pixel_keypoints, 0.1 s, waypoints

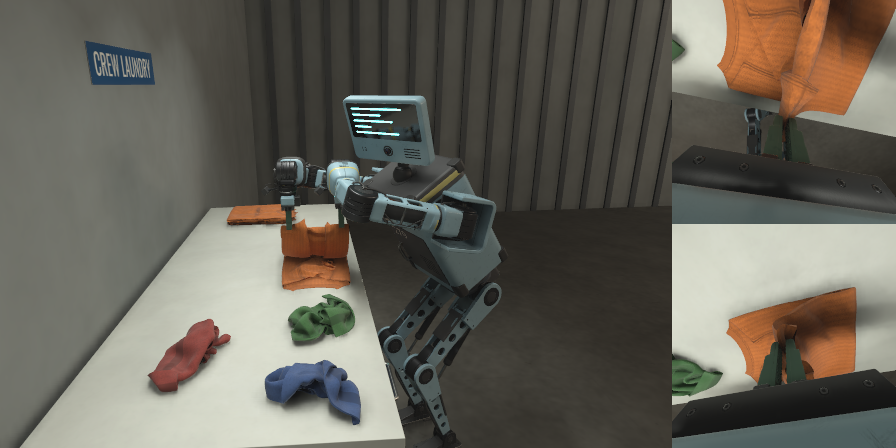R -175 7 1699, 2 96 29, -7 -28 96, 8. L 21 -1 1708, 2 96 29, -5 -29 96, 7. Base. Camera 1489, -2 -96 -29

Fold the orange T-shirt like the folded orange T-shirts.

R451455500453502504453501497 L504452499504497496505499503 B500500500
